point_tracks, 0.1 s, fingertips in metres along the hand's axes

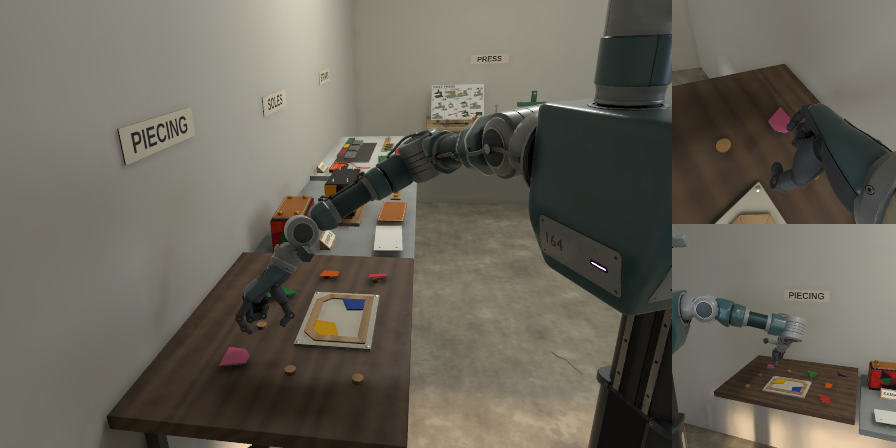R -148 225 1004, 11 98 18, -95 16 -28, 37, tips 15 11 113, 15 83 114, 7 43 74, -10 40 66, -21 39 59. Base. Camera 1446, -4 -93 -36
0: (258.3, 274.5, 0.982)
1: (279.3, 324.9, 1.012)
2: (253.1, 331.0, 0.996)
3 thumb: (0.015, 0.011, 0.113)
4 index: (0.015, 0.083, 0.114)
5 middle: (0.007, 0.043, 0.074)
6 ring: (-0.010, 0.040, 0.066)
7 little: (-0.021, 0.039, 0.059)
base: (0.000, 0.000, 0.000)

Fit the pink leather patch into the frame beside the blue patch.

0: (245.6, 279.0, 0.969)
1: (264.5, 332.2, 0.992)
2: (237.6, 334.7, 0.988)
